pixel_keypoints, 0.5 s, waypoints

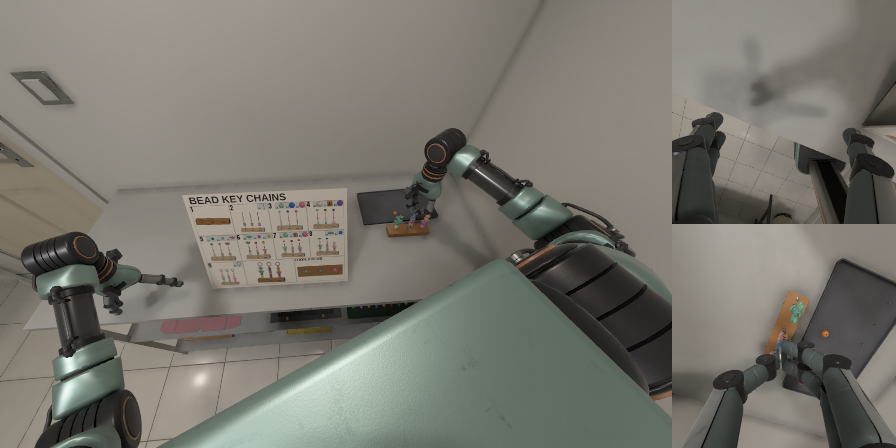R 258 -45 720, 0 58 81, -50 -70 50, 0, tips 0 -6 145, 12 4 146, -12 4 146. L -512 194 611, 0 58 81, 90 -36 26, 126, tips 0 75 145, 12 -74 147, -12 -74 147. Base. Camera 1486, 0 -58 -81

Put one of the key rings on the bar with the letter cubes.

R592436501580481499578474502t500511495i500494497m500492496 L277579500 B500500500
